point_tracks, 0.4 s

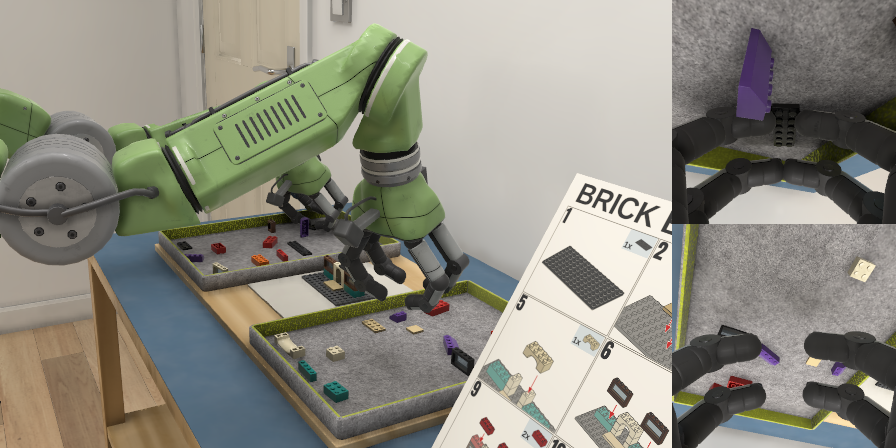R 77 79 816, 14 87 48, -79 -20 58, 24, tips 18 -20 130, 18 20 130, -18 20 131, -18 -20 131. L -27 -5 1322, 27 72 64, -82 -19 55, 10, tips 18 14 130, 18 -13 130, -18 -7 131, -18 7 131. Base. Camera 425, 1 -95 -31
0: (394.1, 198.6, 0.758)
1: (422.5, 300.3, 0.803)
2: (388.3, 290.0, 0.829)
3: (0.018, -0.020, 0.130)
4: (0.018, 0.020, 0.130)
5: (-0.018, 0.020, 0.131)
6: (-0.018, -0.020, 0.131)
10: (299.3, 168.9, 1.245)
11: (312.7, 218.8, 1.331)
12: (326.5, 222.0, 1.314)
13: (0.018, 0.014, 0.130)
14: (0.018, -0.013, 0.130)
15: (-0.018, -0.007, 0.131)
16: (-0.018, 0.007, 0.131)
base: (0.000, 0.000, 0.000)

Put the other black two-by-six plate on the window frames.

0: (394.0, 198.5, 0.758)
1: (422.4, 300.2, 0.803)
2: (388.2, 289.9, 0.829)
5: (-0.018, 0.019, 0.130)
6: (-0.018, -0.020, 0.130)
10: (299.6, 162.4, 1.242)
11: (315.4, 213.3, 1.325)
12: (324.5, 215.3, 1.314)
13: (0.018, 0.009, 0.129)
14: (0.018, -0.008, 0.129)
15: (-0.018, -0.005, 0.129)
16: (-0.018, 0.005, 0.128)
